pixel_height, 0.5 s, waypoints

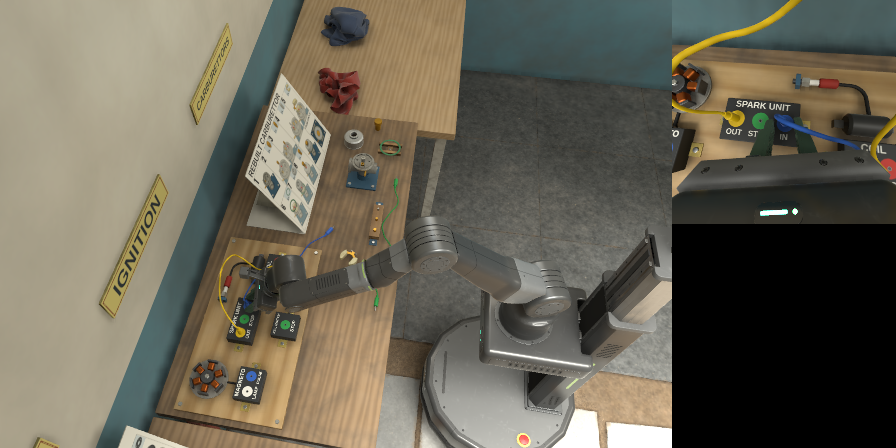R -272 1352 616, -57 82 1, 0 -1 100, 28. Base. Camera 1420, -2 84 54, 100 3 0

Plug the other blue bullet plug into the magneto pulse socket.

R284287125554488493500 B500500500
